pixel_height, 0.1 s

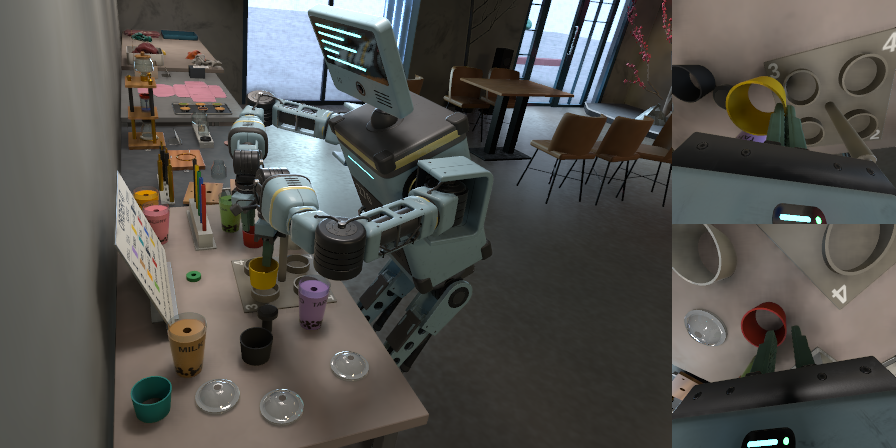R -196 699 1308, 3 100 9, -32 9 -94, 22. L -107 657 1044, -2 100 -9, 14 9 99, 3. Base. Camera 784, 5 46 89, 99 -10 0

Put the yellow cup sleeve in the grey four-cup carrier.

R248223085 L283250141500500499497 B500500500
